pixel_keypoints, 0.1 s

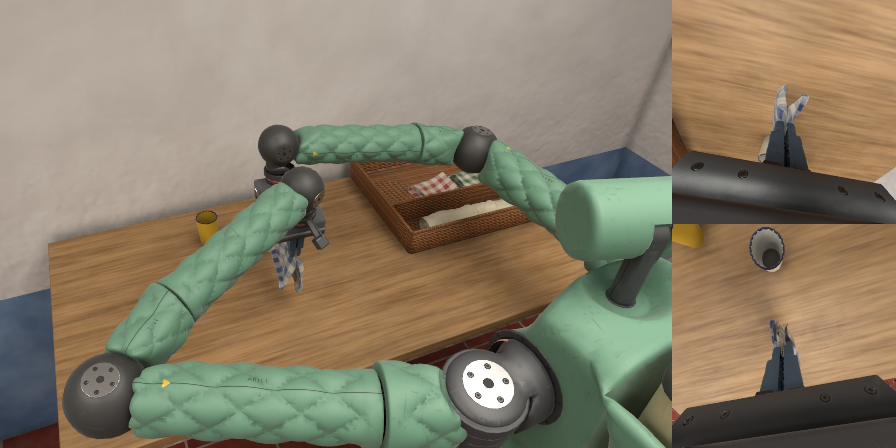R -129 -1 1314, -2 81 59, 93 -20 31, 3. L -94 59 1244, -13 61 78, -93 20 -32, 3. Base. Camera 1019, 4 -78 -63

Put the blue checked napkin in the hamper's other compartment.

R445426497444492498450490497 L463480497453533497465529498 B500500500
